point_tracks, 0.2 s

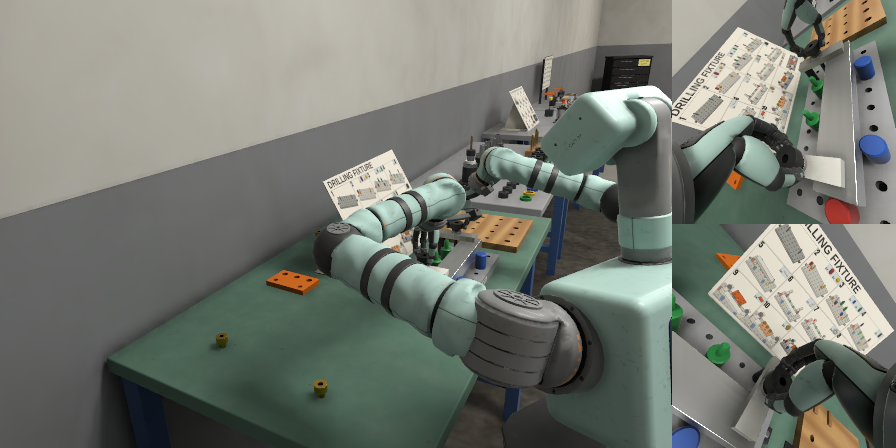R 328 1 1319, 5 94 34, -82 -16 54, 28, tips 12 20 104, 20 60 105, 5 60 105. L 207 76 1127, 4 94 33, 28 31 -91, 27, tips 14 -21 104, 20 -59 105, 5 -60 105. Base. Camera 589, -4 -94 -34
0: (457.8, 180.5, 1.277)
1: (464.7, 224.8, 1.306)
2: (447.7, 222.1, 1.332)
3: (0.012, 0.020, 0.104)
4: (0.020, 0.060, 0.105)
5: (0.005, 0.060, 0.105)
10: (425.5, 206.4, 1.087)
11: (428.9, 259.7, 1.106)
12: (420.0, 252.3, 1.148)
13: (0.014, -0.021, 0.104)
14: (0.020, -0.059, 0.105)
15: (0.005, -0.060, 0.105)
base: (0.000, 0.000, 0.000)

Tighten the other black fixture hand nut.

0: (457.7, 180.4, 1.278)
1: (459.9, 225.1, 1.305)
2: (451.9, 221.7, 1.332)
3: (0.015, 0.040, 0.098)
4: (0.019, 0.051, 0.103)
5: (0.005, 0.051, 0.102)
10: (424.8, 206.7, 1.087)
11: (423.3, 258.8, 1.113)
12: (424.1, 253.3, 1.142)
13: (0.014, -0.041, 0.098)
14: (0.019, -0.050, 0.103)
15: (0.004, -0.049, 0.102)
